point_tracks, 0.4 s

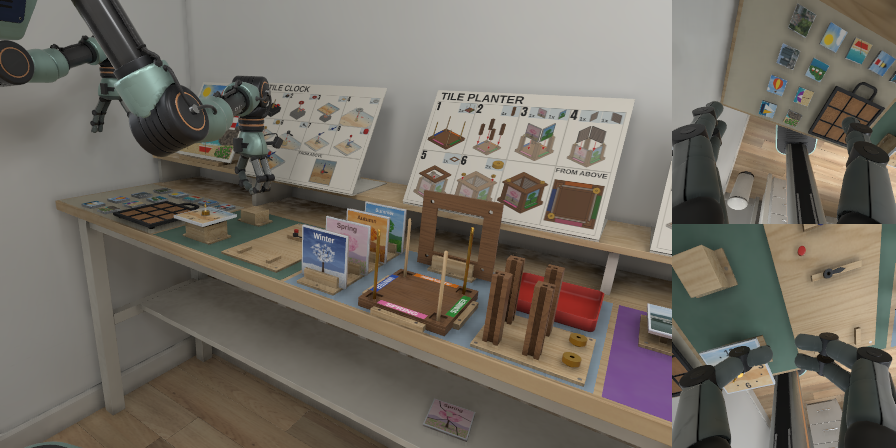R -202 -77 1081, -4 95 30, 67 25 -70, 21, tips 0 -20 129, 12 19 131, -12 18 131. L -660 -286 1343, -4 95 30, 96 12 -24, 126, tips 0 75 145, 12 -74 147, -12 -74 147. Base. Camera 1207, 4 -95 -31
0: (250.8, 141.4, 1.045)
1: (247.3, 189.5, 1.096)
2: (256.5, 192.9, 1.067)
3: (0.000, -0.020, 0.129)
4: (0.012, 0.019, 0.131)
5: (-0.012, 0.018, 0.131)
10: (111.9, 86.6, 1.306)
11: (137.1, 129.8, 1.325)
12: (96.2, 126.6, 1.360)
13: (0.000, 0.075, 0.145)
14: (0.012, -0.074, 0.147)
15: (-0.012, -0.074, 0.147)
base: (0.000, 0.000, 0.000)

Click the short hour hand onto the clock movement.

0: (283.9, 166.0, 1.056)
1: (281.1, 212.2, 1.110)
2: (286.7, 216.8, 1.075)
4: (0.012, 0.018, 0.131)
10: (111.6, 86.7, 1.306)
11: (136.9, 129.8, 1.325)
12: (96.0, 126.7, 1.360)
